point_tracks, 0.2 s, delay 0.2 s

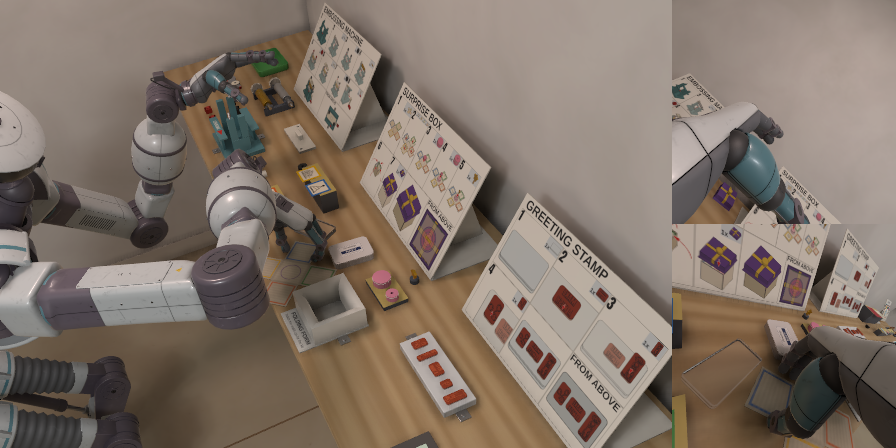R -85 60 1723, 12 77 63, 91 17 -38, 62, tips 21 17 153, 34 100 155, 9 100 154. L -195 -354 1727, 89 25 -39, -42 80 -43, 119, tips 21 13 152, 30 -130 154, 6 -130 154. Camera 2011, -12 -76 -64
0: (291.9, 209.2, 1.647)
1: (284.7, 244.9, 1.738)
2: (315.0, 251.1, 1.707)
3: (0.021, 0.017, 0.153)
4: (0.034, 0.100, 0.155)
5: (0.009, 0.100, 0.154)
10: (214.2, 68.7, 1.774)
11: (241.2, 97.9, 1.697)
12: (267.8, 56.9, 1.757)
13: (0.021, 0.013, 0.152)
14: (0.030, -0.130, 0.154)
15: (0.006, -0.130, 0.154)

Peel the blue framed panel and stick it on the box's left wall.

0: (290.5, 202.6, 1.635)
1: (283.1, 238.9, 1.726)
2: (314.0, 245.1, 1.694)
3: (0.021, 0.016, 0.153)
10: (214.1, 68.6, 1.774)
11: (241.1, 97.8, 1.697)
12: (267.7, 56.8, 1.757)
